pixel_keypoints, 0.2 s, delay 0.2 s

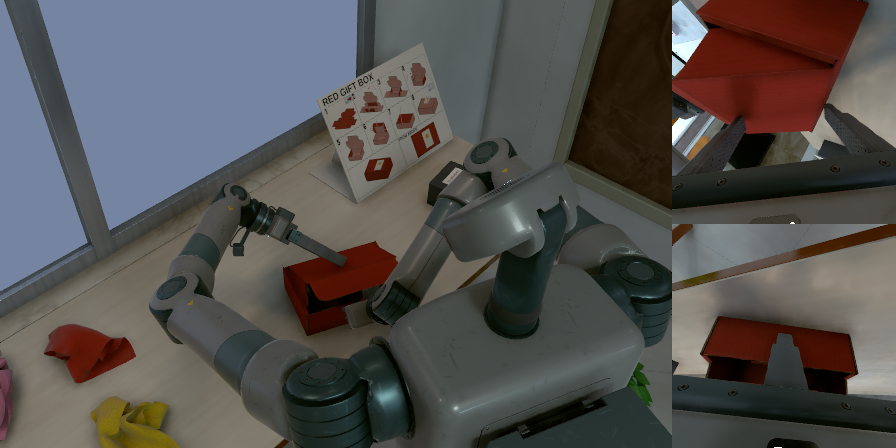R 51 197 1525, -23 18 96, -93 25 -27, 0. L -12 73 1569, 83 46 31, -31 -9 95, 122. Base. Camera 1233, 0 -73 -68

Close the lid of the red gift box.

R545623471534628473525632473 L449511500485541498502553502 B500500500
